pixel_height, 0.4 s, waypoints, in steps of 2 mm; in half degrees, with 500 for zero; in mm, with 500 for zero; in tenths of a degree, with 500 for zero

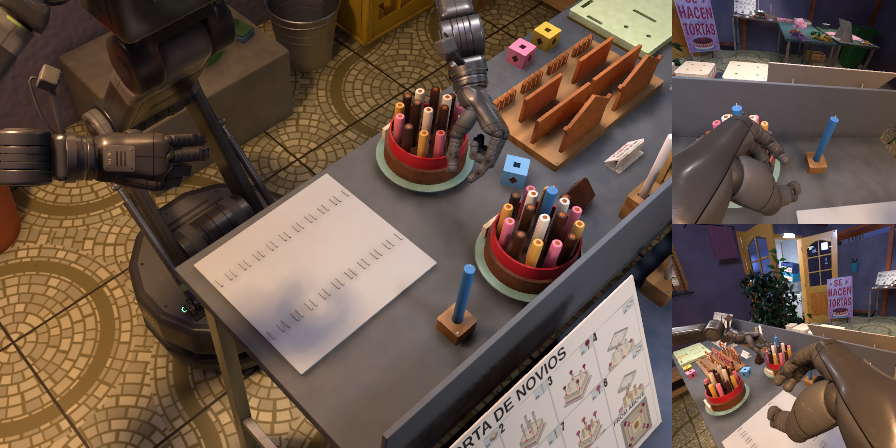R -215 776 748, 47 61 64, 88 -28 -37, 24, tips 15 27 124, 23 66 126, 7 66 125, -10 40 66, -21 39 60. L 208 926 835, -39 72 -57, -80 3 59, 11, tips 15 -28 125, 15 -66 126, 6 -43 74, -10 -40 66, -22 -39 60. Base. Camera 1932, 0 79 62, 100 0 0

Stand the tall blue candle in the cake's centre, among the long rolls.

R186145578500500500500t500500500i500500500m500499500l500500500 L468219502493461505500t500500500i500500500m500500500r500500500l500500500 B500500500
